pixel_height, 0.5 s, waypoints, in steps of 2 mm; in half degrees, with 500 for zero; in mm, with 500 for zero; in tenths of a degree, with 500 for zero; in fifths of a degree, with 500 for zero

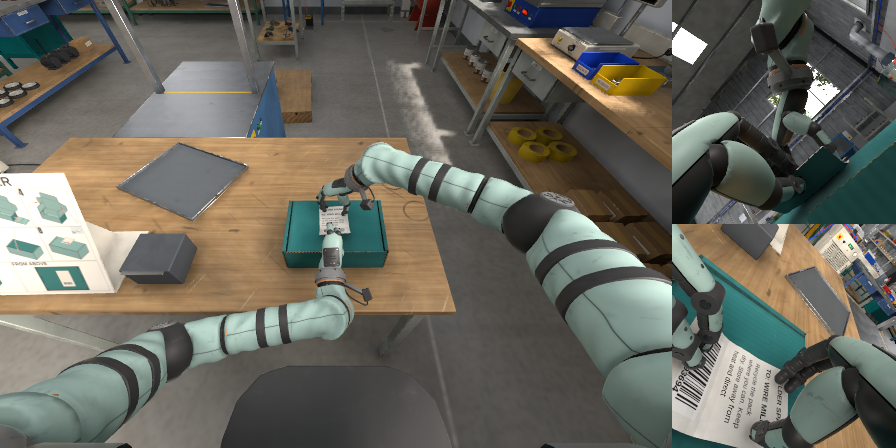R -6 509 435, 0 100 0, -94 0 33, 40, tips 13 13 104, 18 65 105, 4 65 105. L -4 497 354, -1 51 86, 6 86 -51, 0, tips 12 -32 104, 17 -41 105, 4 -42 105. Base. Head 0 48. Camera 1406, 0 80 61, 100 0 0

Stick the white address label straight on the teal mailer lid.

R333210446500500499501t500501499i500501500m499501501 L333231455500500500513t500508500i500491500m500490500 B500500500
